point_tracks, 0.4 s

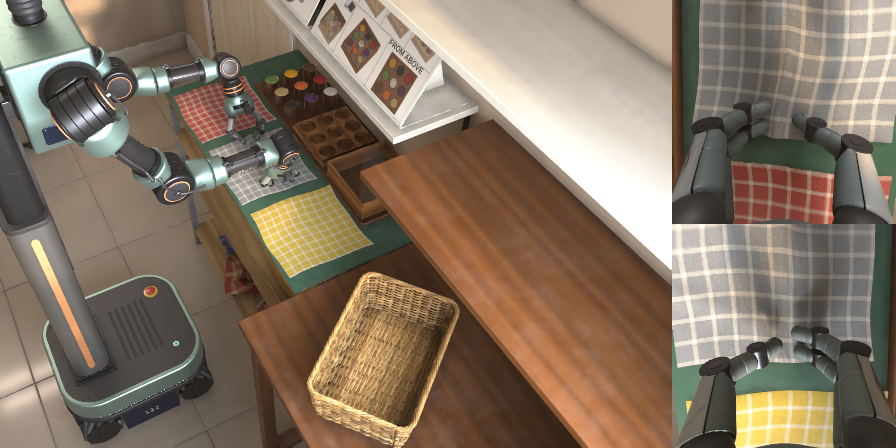R -168 -122 2037, -15 33 93, 87 -41 29, 10, tips 0 -10 138, 12 16 142, -12 18 142. L -264 -262 2152, 22 83 52, -87 41 -29, 23, tips 0 18 141, 12 -22 144, -12 -24 144. Base. Camera 1484, 3 -65 -76
0: (280.1, 163.7, 1.925)
1: (272.2, 182.6, 2.032)
2: (281.4, 178.6, 2.041)
3: (0.000, -0.010, 0.138)
4: (0.012, 0.016, 0.142)
5: (-0.012, 0.018, 0.142)
10: (236.7, 101.1, 2.090)
11: (241.8, 139.8, 2.146)
12: (254.7, 134.5, 2.158)
13: (0.000, 0.018, 0.141)
14: (0.012, -0.022, 0.144)
15: (-0.012, -0.024, 0.144)
base: (0.000, 0.000, 0.000)

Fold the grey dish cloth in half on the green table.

0: (279.2, 164.4, 1.923)
1: (267.4, 185.2, 2.027)
2: (285.4, 177.0, 2.043)
3: (0.000, -0.027, 0.146)
4: (0.012, 0.026, 0.147)
5: (-0.012, 0.033, 0.148)
10: (235.5, 101.5, 2.089)
11: (238.8, 141.1, 2.143)
12: (256.2, 133.7, 2.159)
13: (0.000, 0.028, 0.145)
14: (0.012, -0.026, 0.146)
15: (-0.012, -0.030, 0.148)
